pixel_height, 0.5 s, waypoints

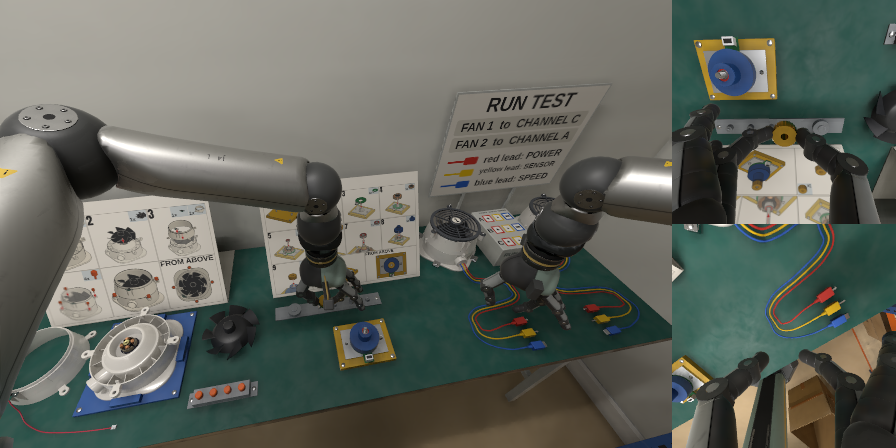R 362 524 319, 1 100 -1, 94 -1 -34, 34, tips 0 -27 145, 23 102 129, 0 25 147, -23 102 129. L -25 541 340, 1 100 0, -100 1 -8, 22, tips 0 21 144, 23 -78 145, 0 -18 146, -23 -81 144. Base. Camera 656, 0 68 74, 100 0 0

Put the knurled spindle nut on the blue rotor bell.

R504303132500500500501t500499500i500500500m500500500r500500500 L363318109500462500485t500471485i500500500m500543473r500503502 B500500500
